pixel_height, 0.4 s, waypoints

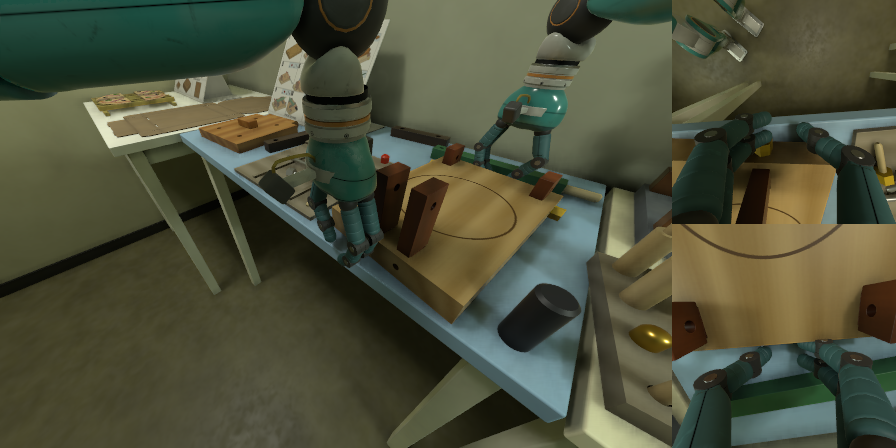R 322 209 407, -4 100 -3, -59 0 81, 28, tips 0 -22 145, 12 23 147, -12 22 147. L 5 216 219, 3 100 2, -60 0 80, 27, tips 0 23 146, 12 -22 146, -12 -20 146. Base. Head 0 40. Camera 243, 0 64 77, 100 0 0

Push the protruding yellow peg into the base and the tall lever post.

R493173032498495503498t500500500i500494498m500500500 L339241029502498498487t500494499i500504499m500503499 B500500500 E500500
